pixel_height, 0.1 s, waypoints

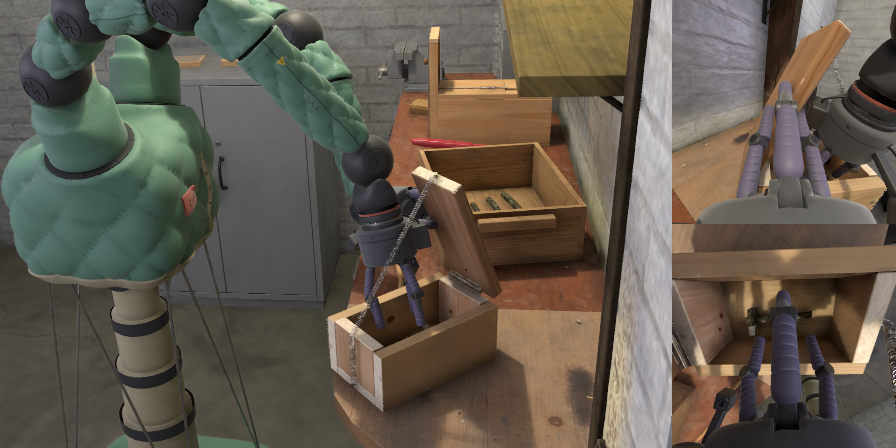R 68 677 1061, 19 95 -25, -45 -14 -88, 64. L 132 548 1137, 41 -31 -86, -81 -56 -18, 30. Camera 762, -2 44 90, 100 5 0

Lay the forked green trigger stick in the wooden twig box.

R406324070503498504500 L441215214500500500470
